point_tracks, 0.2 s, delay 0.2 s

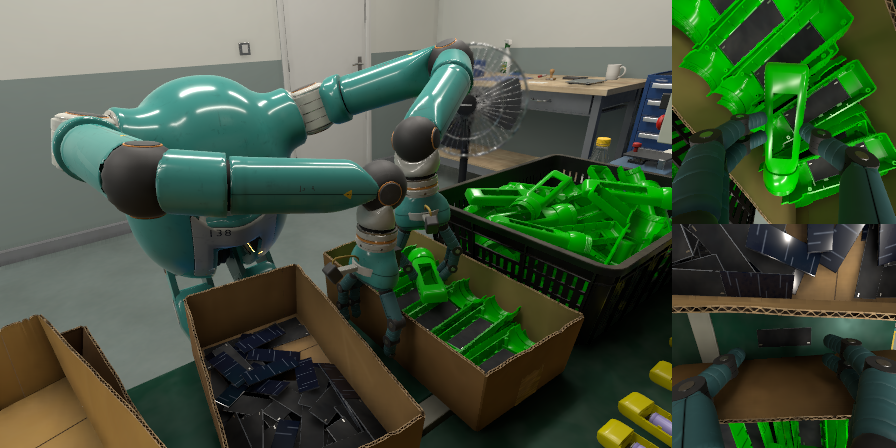R 52 165 634, -4 92 38, -53 -34 78, 86, tips 0 -53 146, 12 51 146, -12 51 146. L 162 84 707, 16 92 35, -99 13 10, 34, tips 0 25 145, 12 -26 146, -12 -26 146. Camera 486, -4 -91 -42
0: (373.4, 259.7, 0.589)
1: (389.1, 346.1, 0.593)
2: (349.3, 309.7, 0.675)
3: (0.000, -0.053, 0.146)
4: (0.012, 0.051, 0.146)
5: (-0.012, 0.051, 0.146)
10: (420.6, 206.8, 0.665)
11: (411.1, 272.0, 0.709)
12: (441.6, 268.4, 0.704)
13: (0.000, 0.025, 0.145)
14: (0.012, -0.026, 0.146)
15: (-0.012, -0.026, 0.146)

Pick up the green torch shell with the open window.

0: (372.5, 263.6, 0.590)
1: (389.3, 349.7, 0.594)
2: (349.4, 313.0, 0.677)
3: (0.000, -0.052, 0.145)
10: (420.6, 207.5, 0.666)
11: (415.3, 272.2, 0.709)
12: (437.3, 269.5, 0.705)
13: (0.000, -0.004, 0.132)
14: (0.012, 0.000, 0.137)
15: (-0.012, 0.000, 0.137)
